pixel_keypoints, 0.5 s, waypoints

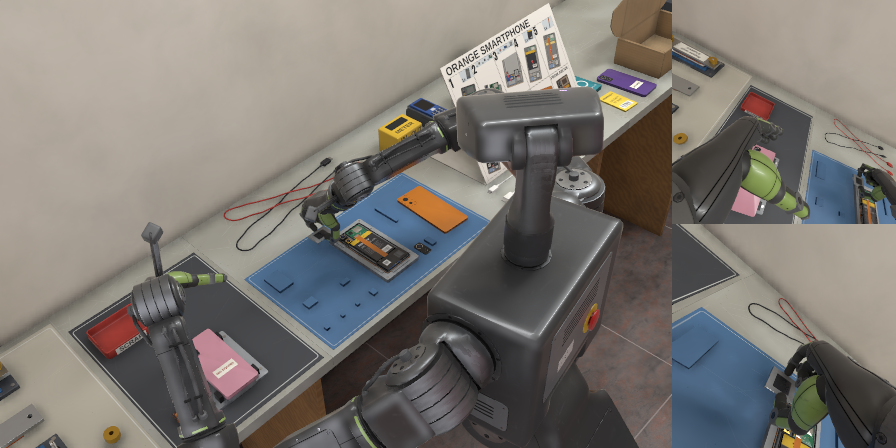R -31 25 1658, 9 74 66, -69 -43 58, 16, tips 17 25 107, 18 67 108, 6 45 65, -10 42 57, -22 41 52. L -247 101 1312, 52 -6 85, 84 -14 -52, 96, tips 15 12 123, 21 -106 124, 4 -106 125, -13 -107 122, -28 -104 102. Base. Camera 1148, -8 -75 -66

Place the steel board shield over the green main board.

R514442519522507521515501515t501504499i500496498m500499501r500500500l500500500 L308597500 B500500500
